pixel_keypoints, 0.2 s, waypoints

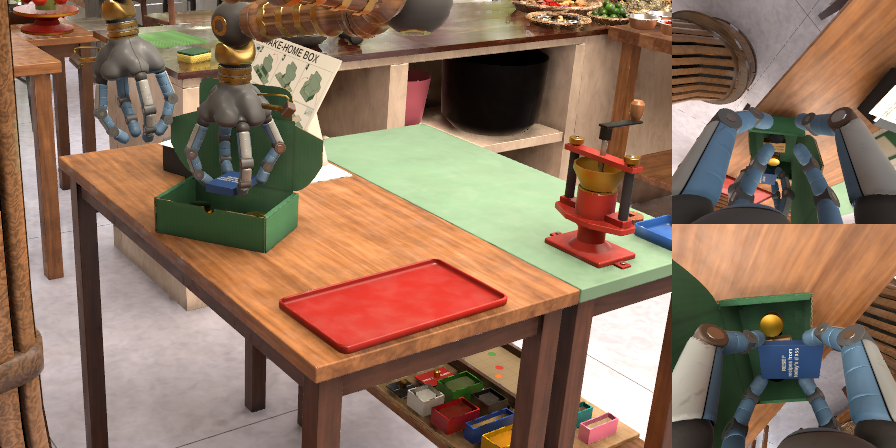R -186 -86 1839, -4 93 36, -94 9 -32, 78, tips 0 -50 178, 50 -1 178, -2 48 178, -51 1 178. L -375 -179 1922, 12 95 30, -50 -20 84, 50, tips 0 35 179, 35 0 179, 0 -35 179, -34 0 179. Base. Camera 724, 4 -93 -37

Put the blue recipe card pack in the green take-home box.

R388333509409423509366429509t500510497i486509496m508486496r516490495 L294267500300356501313363498t500500500i500500501m500500500r500500500 B500500500
